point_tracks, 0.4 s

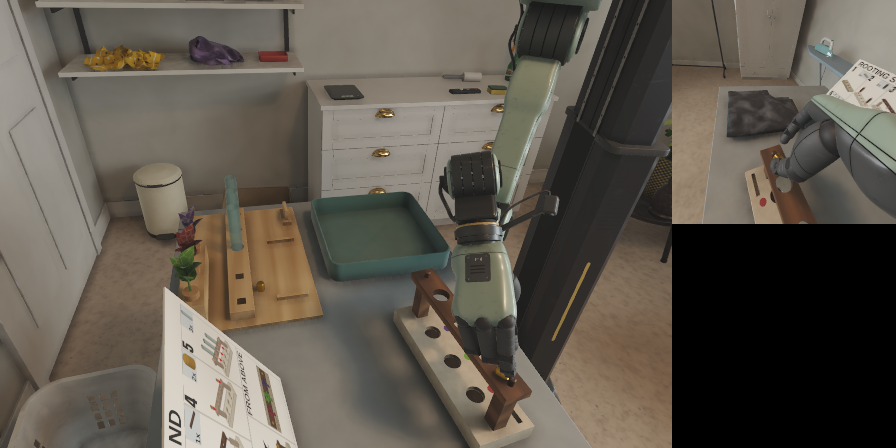R 249 186 611, 34 86 37, -39 49 -78, 16, tips 19 31 149, 20 81 150, 8 52 89, -13 48 80. Base. Camera 671, 3 -83 -56
0: (491.6, 285.1, 0.566)
1: (509.3, 344.0, 0.625)
2: (507.4, 362.3, 0.597)
3: (0.019, 0.031, 0.149)
4: (0.020, 0.081, 0.150)
5: (0.008, 0.052, 0.089)
6: (-0.013, 0.048, 0.080)
base: (0.000, 0.000, 0.000)

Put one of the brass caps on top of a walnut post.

0: (488.9, 281.0, 0.576)
1: (510.6, 344.3, 0.625)
2: (503.8, 361.0, 0.599)
5: (0.008, 0.053, 0.089)
